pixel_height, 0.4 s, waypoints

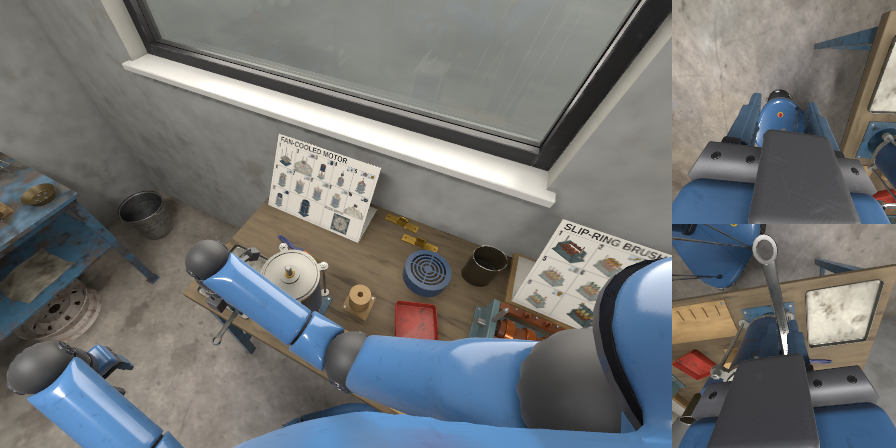R -239 699 278, -1 100 0, -90 0 43, 13. L -497 729 125, -14 98 10, 58 0 81, 58. Base. Head -13 53. Camera 953, 0 80 61, 100 0 0

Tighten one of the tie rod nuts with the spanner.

R238302253501502499487 L112376224500500500500 B500500500 E501500
